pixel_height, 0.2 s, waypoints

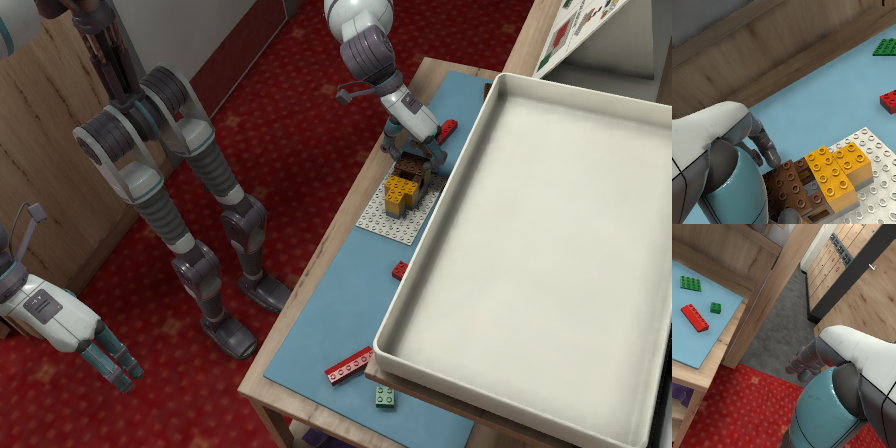R -464 848 413, 1 100 0, 79 -1 -61, 119, tips 21 -14 152, 30 130 154, 6 130 155. L 42 1010 886, -6 99 -8, -86 -1 51, 33, tips 23 -21 139, 24 -94 139, 9 -55 79. Base. Camera 1096, -10 80 59, 99 12 0

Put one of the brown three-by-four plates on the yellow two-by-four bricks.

R100349248t500500500i500500500 L411161087500500500498t500500500i500500501m500500500 B500500500
